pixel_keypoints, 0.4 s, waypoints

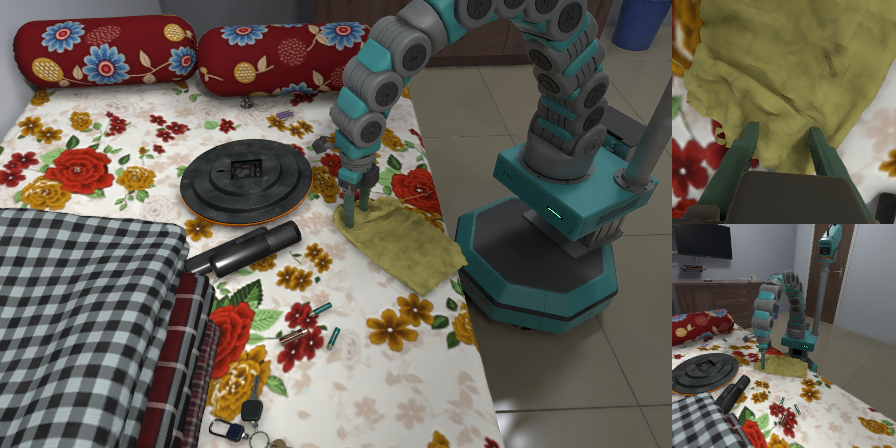R 44 -21 1099, 2 70 71, -54 61 -59, 47. Camera 771, -1 -71 -70

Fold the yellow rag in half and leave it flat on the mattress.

R521417508530471503510494512
